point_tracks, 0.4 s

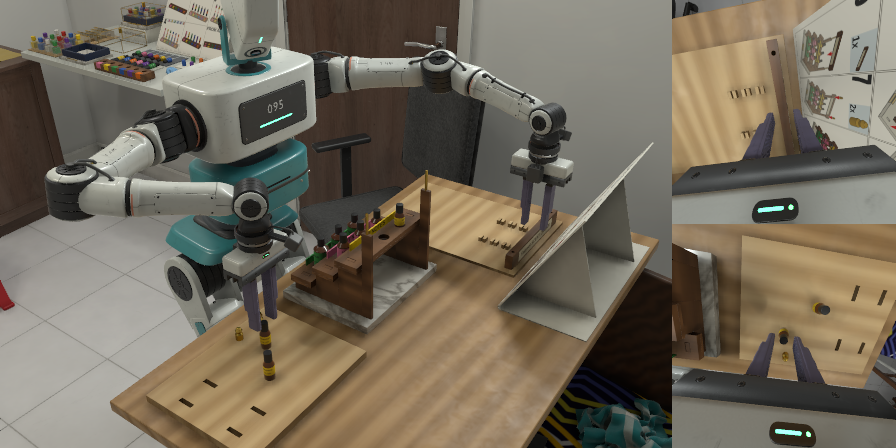R -140 180 1353, 3 86 50, -60 42 -68, 34. L 470 -6 1665, 3 86 51, 79 29 -54, 36. Base. Camera 922, -3 -86 -51
0: (256.7, 264.7, 1.292)
1: (271.5, 309.6, 1.371)
2: (252.4, 324.0, 1.334)
10: (539.4, 174.9, 1.604)
11: (544.7, 223.7, 1.650)
12: (522.5, 216.9, 1.680)
base: (0.000, 0.000, 0.000)

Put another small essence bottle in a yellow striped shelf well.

0: (257.5, 271.3, 1.300)
1: (266.3, 320.0, 1.368)
2: (259.2, 325.5, 1.354)
10: (539.4, 174.9, 1.604)
11: (544.7, 223.7, 1.650)
12: (522.4, 216.9, 1.680)
